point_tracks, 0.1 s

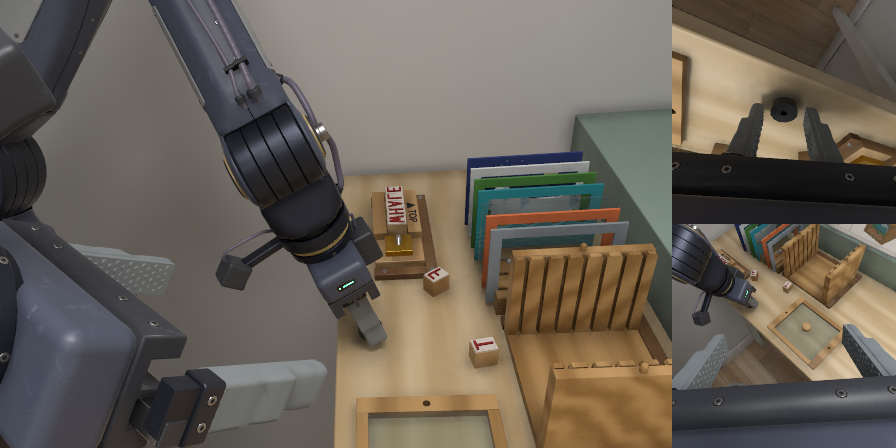R -61 51 320, 56 13 82, 74 37 -57, 110. L 32 100 665, 38 70 60, -30 -52 80, 38. Camera 488, -8 -82 -57
0: (-27.8, 322.3, 0.222)
1: (143.4, 271.1, 0.357)
2: (305.1, 388.8, 0.283)
10: (321.3, 239.4, 0.593)
11: (356.2, 300.1, 0.688)
12: (374.9, 335.2, 0.642)

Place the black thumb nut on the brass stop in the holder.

0: (-28.6, 322.0, 0.222)
1: (142.9, 270.9, 0.357)
2: (304.5, 388.2, 0.283)
10: (321.6, 244.5, 0.596)
11: (356.4, 304.3, 0.691)
12: (375.1, 339.5, 0.645)
